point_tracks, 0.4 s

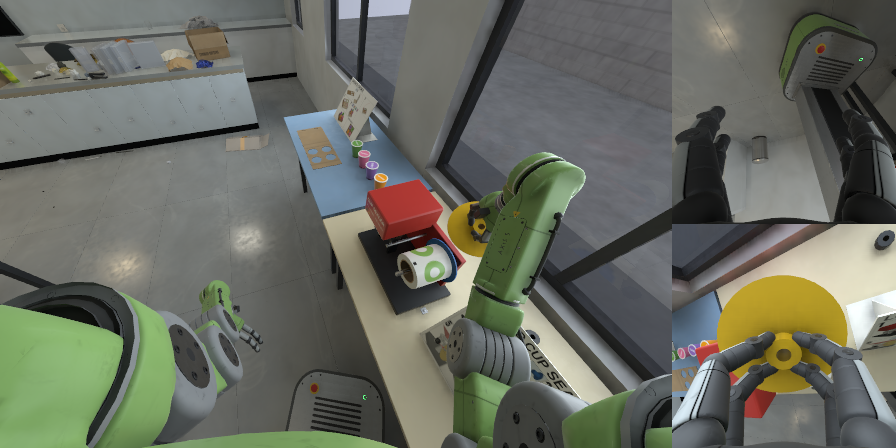R 391 8 606, 19 31 93, 6 94 -33, 17, tips 19 -16 145, 18 17 146, -18 14 145, -18 -14 145. L -368 477 859, 22 92 31, 98 -21 -6, 126, tips 18 74 147, 18 -74 147, -18 -74 147, -18 74 147. Base. Camera 1655, 0 -62 -78
0: (501.9, 209.8, 0.494)
1: (477.7, 219.5, 0.612)
2: (481.5, 232.5, 0.600)
3: (0.019, -0.016, 0.145)
4: (0.018, 0.017, 0.146)
5: (-0.018, 0.014, 0.145)
6: (-0.018, -0.014, 0.145)
10: (227.7, 322.8, 0.822)
11: (257.4, 344.1, 0.855)
12: (221.2, 350.6, 0.864)
13: (0.018, 0.074, 0.147)
14: (0.018, -0.074, 0.147)
15: (-0.018, -0.074, 0.147)
16: (-0.018, 0.074, 0.147)
base: (0.000, 0.000, 0.000)

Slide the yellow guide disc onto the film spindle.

0: (445.0, 204.2, 0.515)
1: (433.1, 216.6, 0.631)
2: (434.6, 224.1, 0.624)
3: (0.018, 0.015, 0.125)
4: (0.021, -0.030, 0.111)
5: (-0.015, -0.027, 0.116)
6: (-0.015, 0.026, 0.118)
10: (227.6, 322.5, 0.823)
11: (257.2, 343.8, 0.856)
12: (221.1, 350.4, 0.865)
